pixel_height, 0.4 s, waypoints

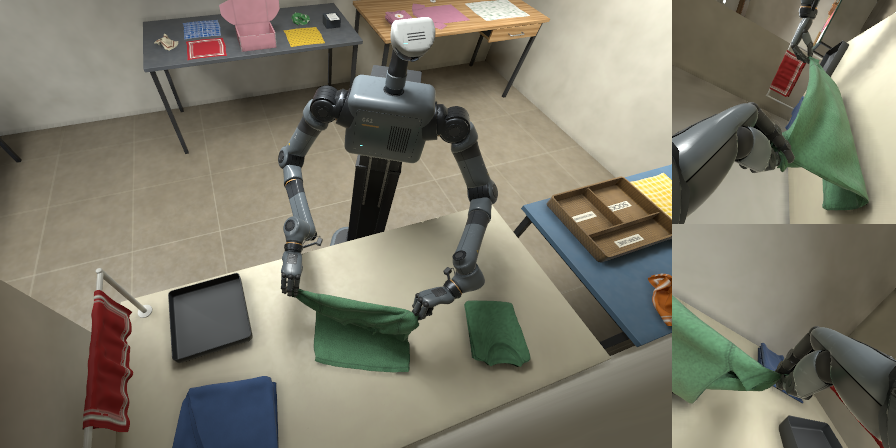R -105 1070 484, -8 83 -55, -2 -55 -84, 0, tips 13 39 123, 24 49 125, 6 51 126, -13 47 121. L 309 1069 402, -34 80 -49, 89 44 10, 0, tips 6 -53 116, 23 -35 115, 6 -46 64, -14 -43 56. Base. Camera 1252, 3 81 59, 100 -4 0

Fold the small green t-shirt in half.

R297285142508500498500t510541477i498475487m500485491r500500500 L414309142510500498500t515480489i499512491m500501500r500500501 B500500500
